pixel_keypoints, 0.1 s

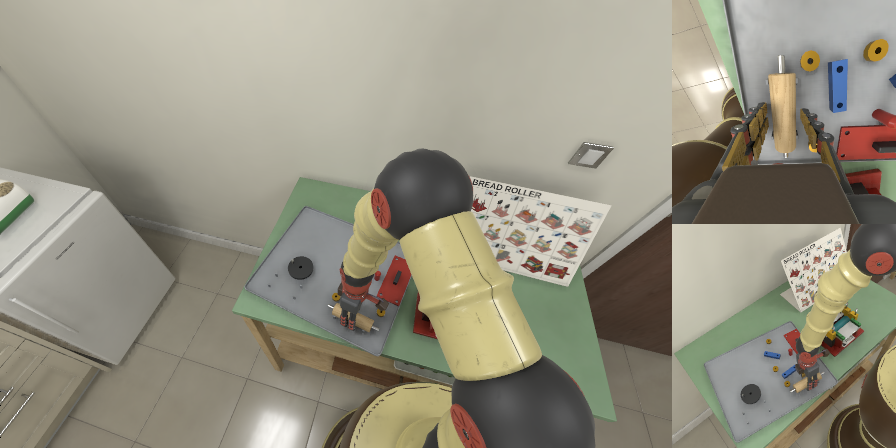R 53 283 960, 0 62 78, 45 -70 55, 54. Base. Camera 974, 0 -62 -79

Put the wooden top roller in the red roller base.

R518611508514642519518629496
